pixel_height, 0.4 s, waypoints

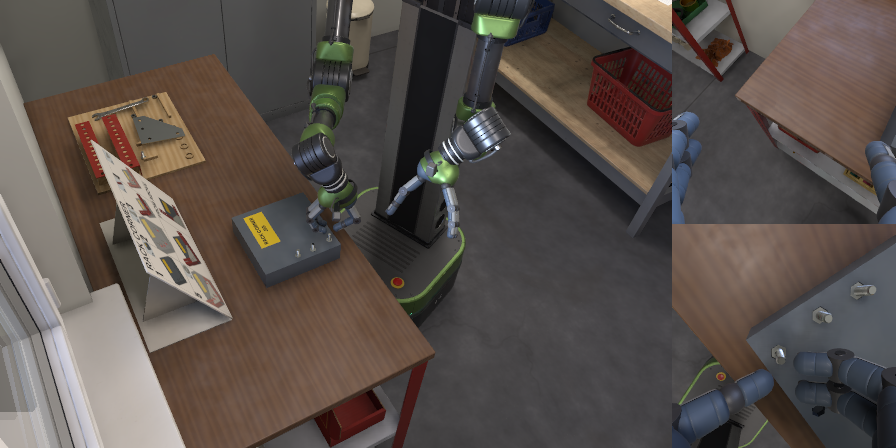R 34 1144 1010, -13 99 -7, -99 -13 -5, 14, tips 0 -16 129, 12 15 131, -12 15 131. L 232 1016 934, -26 77 -59, -85 11 52, 126, tips 0 75 145, 12 -74 147, -12 -74 147. Base. Camera 1229, 3 74 67, 100 -4 0

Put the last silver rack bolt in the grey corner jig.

R277196109466529496501t500499499i500500500m500500500 L421219214 B500500500
